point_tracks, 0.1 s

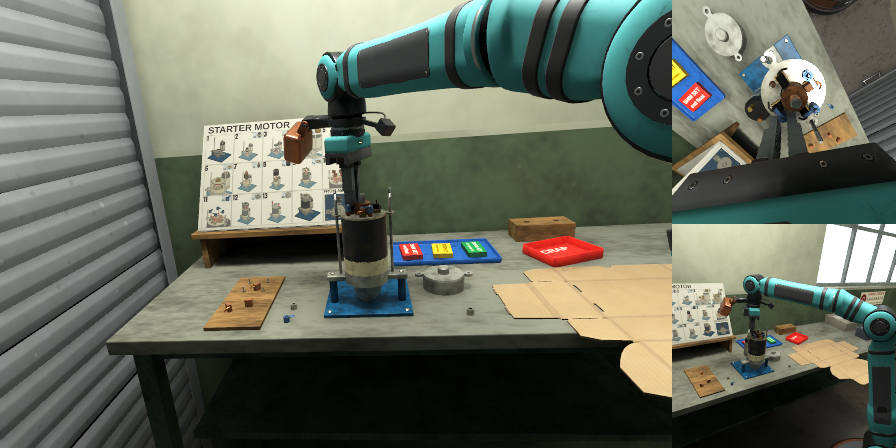R 32 -51 781, 8 96 27, -45 28 -85, 10. Camera 385, -8 -96 -28
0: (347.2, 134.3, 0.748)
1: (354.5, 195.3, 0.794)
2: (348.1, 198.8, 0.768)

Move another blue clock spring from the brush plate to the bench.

0: (346.8, 125.7, 0.744)
1: (353.1, 188.0, 0.786)
2: (348.8, 190.2, 0.768)
